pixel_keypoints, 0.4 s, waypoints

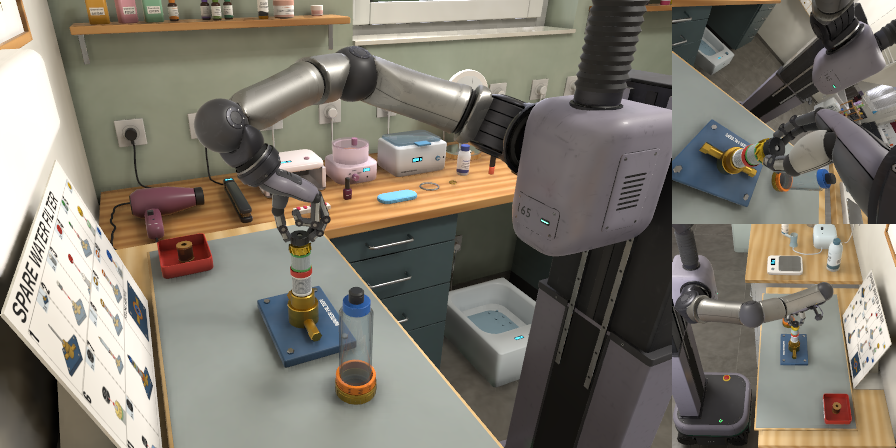R -56 14 737, 1 89 45, 98 -9 16, 24, tips 13 20 105, 20 56 106, 5 57 105, -8 34 55. Base. Camera 533, -1 -89 -45

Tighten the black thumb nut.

R459402500456510513470516487t502521493i498491497m499490496r500500497 B500500500
